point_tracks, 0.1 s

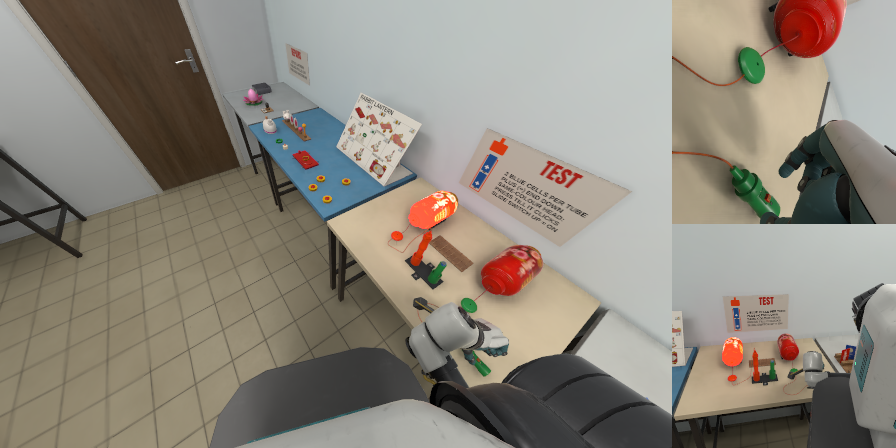R 361 327 567, 26 88 39, 84 -41 35, 22, tips 15 21 124, 15 73 126, 6 44 74, -10 40 66, -21 39 59. Base. Camera 691, 0 -66 -75
0: (476.4, 317.8, 0.521)
1: (472.1, 357.1, 0.560)
2: (482.4, 346.9, 0.575)
3: (0.015, 0.021, 0.124)
4: (0.015, 0.073, 0.126)
5: (0.006, 0.044, 0.074)
6: (-0.010, 0.040, 0.066)
7: (-0.021, 0.039, 0.059)
base: (0.000, 0.000, 0.000)

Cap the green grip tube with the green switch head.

0: (475.5, 318.7, 0.525)
1: (471.3, 357.6, 0.564)
2: (481.6, 347.5, 0.579)
4: (0.015, 0.072, 0.126)
6: (-0.010, 0.040, 0.067)
7: (-0.021, 0.040, 0.059)
